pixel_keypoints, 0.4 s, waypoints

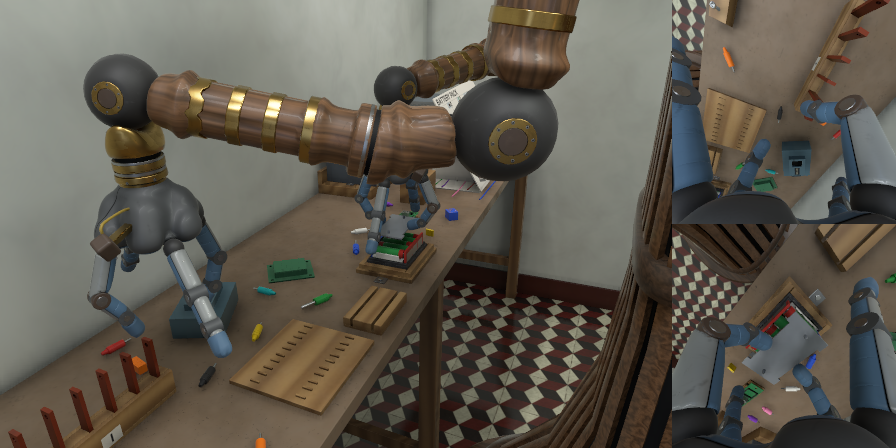R 126 2 1084, 5 92 39, -88 -15 45, 47, tips 0 -35 165, 124 0 174, 0 32 164, -116 0 177. L -220 113 681, 5 92 39, -76 29 -58, 71, tips 0 45 179, 146 0 158, 0 -45 179, -144 0 160. Base. Camera 513, -5 -92 -39

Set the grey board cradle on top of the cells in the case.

R559425502571509505548504499t500508495i505500497m500490495r499500500 L317502501299647498366606502t500500500i500500500m500499500r497500497 B500500500
